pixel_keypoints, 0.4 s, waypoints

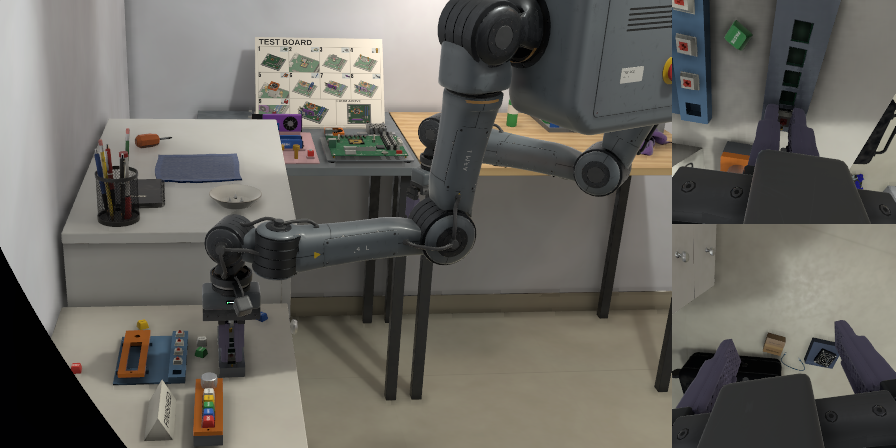R 214 -10 2090, -4 93 37, 85 -17 50, 94. L -179 219 1581, -4 93 37, 99 -1 14, 13. Base. Camera 1641, 4 -93 -37

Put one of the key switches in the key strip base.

R597417500 L395611504402704504390705505 B500500500
